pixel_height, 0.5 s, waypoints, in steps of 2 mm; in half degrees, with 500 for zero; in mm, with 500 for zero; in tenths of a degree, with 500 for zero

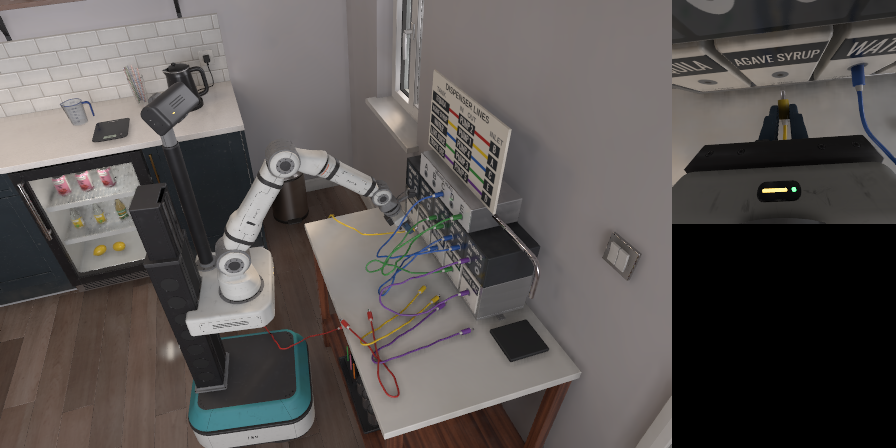R 206 1136 1368, 49 86 14, 27 1 -96, 15. Base. Camera 1997, -4 63 78, 100 6 0

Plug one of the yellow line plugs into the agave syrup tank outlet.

R411228427500500500485 B500500500
